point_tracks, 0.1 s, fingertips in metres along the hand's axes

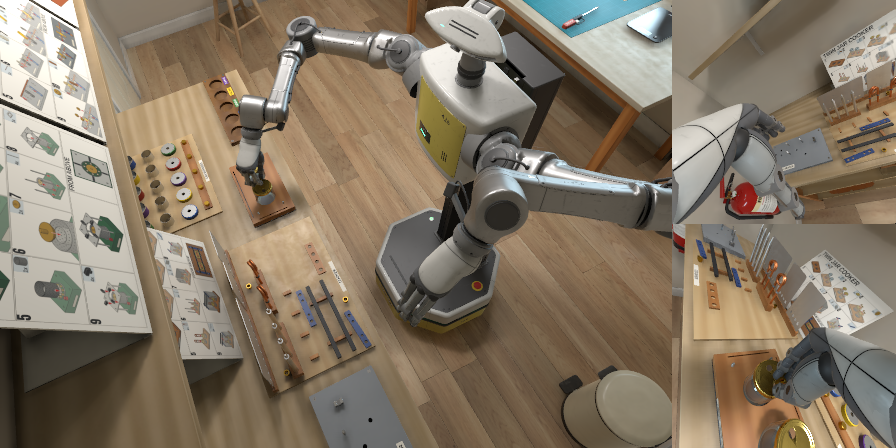R -253 -147 1408, 9 52 85, -35 82 -46, 6, tips 16 38 134, 26 60 136, 6 62 135, -11 47 60. L 174 127 816, 8 51 86, 77 -57 27, 104, tips 9 10 133, 25 -112 135, 6 -113 136, -11 -113 131. Base. Camera 2061, -8 -51 -85
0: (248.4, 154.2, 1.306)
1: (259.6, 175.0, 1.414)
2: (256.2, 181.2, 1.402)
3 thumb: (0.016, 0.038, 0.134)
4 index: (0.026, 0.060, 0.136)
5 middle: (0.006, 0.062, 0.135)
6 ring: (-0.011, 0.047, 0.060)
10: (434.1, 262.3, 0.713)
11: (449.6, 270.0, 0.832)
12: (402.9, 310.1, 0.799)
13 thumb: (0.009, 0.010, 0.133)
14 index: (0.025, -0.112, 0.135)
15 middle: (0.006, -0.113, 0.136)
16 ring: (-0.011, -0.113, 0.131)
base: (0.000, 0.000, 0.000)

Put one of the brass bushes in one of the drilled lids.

0: (248.7, 155.1, 1.309)
1: (259.5, 176.5, 1.416)
2: (256.8, 181.2, 1.407)
3 thumb: (0.014, 0.049, 0.131)
4 index: (0.024, 0.054, 0.134)
5 middle: (0.007, 0.056, 0.133)
6 ring: (-0.011, 0.046, 0.060)
10: (434.1, 262.4, 0.713)
11: (449.6, 270.1, 0.832)
12: (403.0, 310.2, 0.799)
13 thumb: (0.009, 0.010, 0.134)
15 middle: (0.007, -0.112, 0.135)
